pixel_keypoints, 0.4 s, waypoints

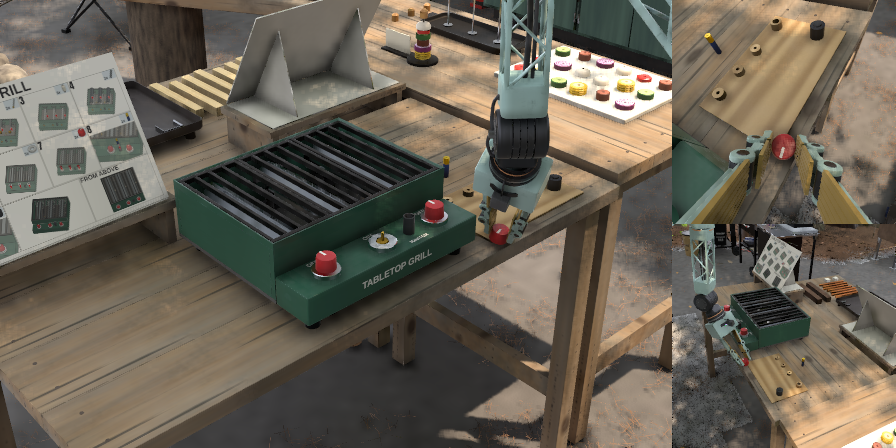R 327 5 1933, 6 46 89, 88 39 -26, 35. Base. Camera 1043, -2 -86 -51

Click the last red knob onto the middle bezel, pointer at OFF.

R659400478649448477667466474 B500500500
